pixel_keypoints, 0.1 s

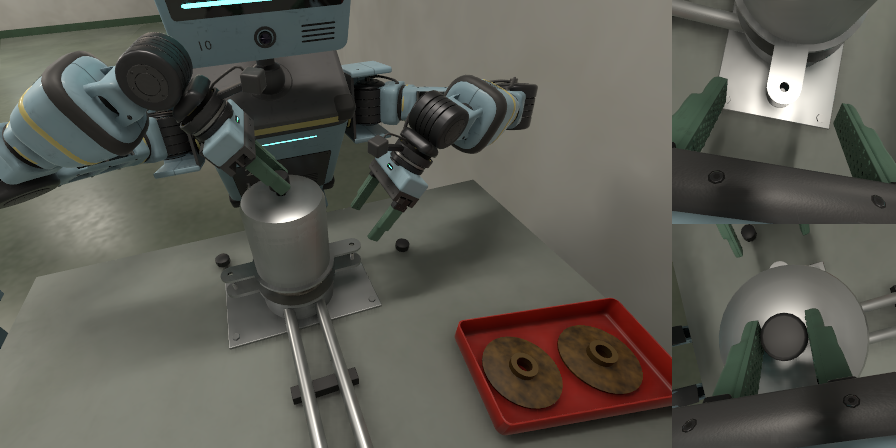R -88 -71 527, 60 52 61, 20 63 -75, 33. L 57 -11 630, -51 75 43, -28 -62 73, 84. Base. Camera 571, -5 -75 -65

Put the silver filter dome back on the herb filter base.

R383360515443433490444443538 L567411500 B500500500
